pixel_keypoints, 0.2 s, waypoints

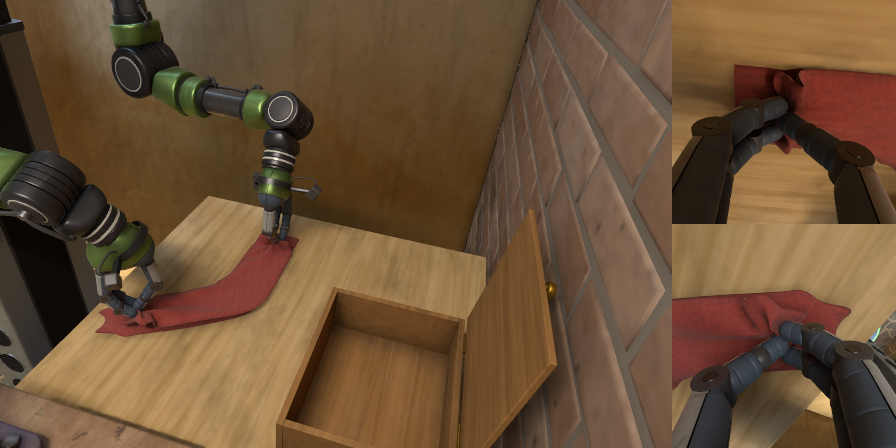R -324 128 741, -8 82 57, -95 12 -29, 0, tips 0 -5 145, 12 5 147, -12 4 147. L -120 23 919, -7 82 57, -25 54 -80, 0, tips 0 3 144, 12 -6 147, -12 -7 147. Base. Camera 1387, 7 -82 -57

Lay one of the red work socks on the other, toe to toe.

R283535514304620512292623513t500528481i500475486m500476486 L436444512434526508439515513t500473482i500524487m500524487 B500500500
